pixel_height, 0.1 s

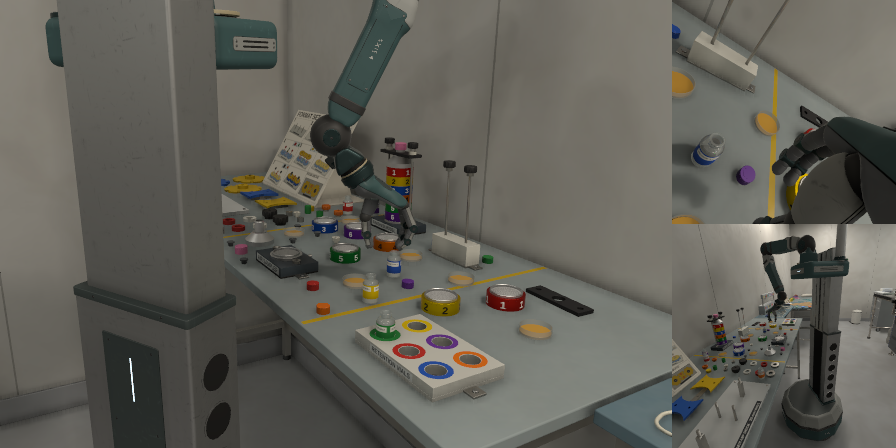R 100 342 1095, -2 100 0, 100 2 6, 43, tips 15 18 125, 24 76 126, 7 76 125. Base. Camera 444, 0 27 96, 100 -1 0

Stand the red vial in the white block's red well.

R380232102500480500501t500500500i500500500m500500500 B500500500
